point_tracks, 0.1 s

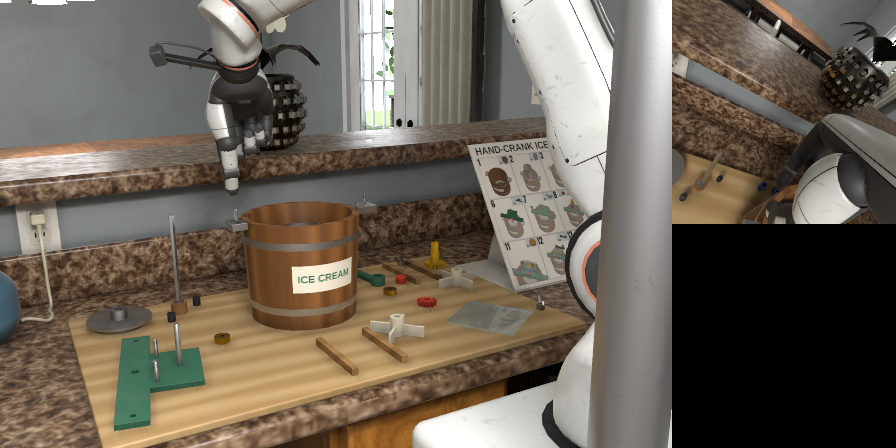R -175 -73 1101, 4 97 23, -19 -22 96, 11, tips 21 41 176, 22 85 177, 9 62 104, -14 57 93, -30 56 84. Base. Camera 430, -3 -97 -24
0: (224.4, 106.6, 1.074)
1: (230.3, 180.9, 1.087)
2: (229.6, 178.0, 1.116)
3: (0.021, 0.041, 0.176)
4: (0.022, 0.085, 0.177)
5: (0.009, 0.062, 0.104)
6: (-0.014, 0.057, 0.093)
7: (-0.030, 0.056, 0.084)
base: (0.000, 0.000, 0.000)

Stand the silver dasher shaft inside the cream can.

0: (204.8, 109.8, 1.075)
1: (209.7, 183.9, 1.089)
2: (211.1, 181.0, 1.117)
3: (0.021, 0.045, 0.176)
4: (0.022, 0.087, 0.178)
5: (0.009, 0.062, 0.106)
6: (-0.014, 0.058, 0.094)
7: (-0.030, 0.056, 0.085)
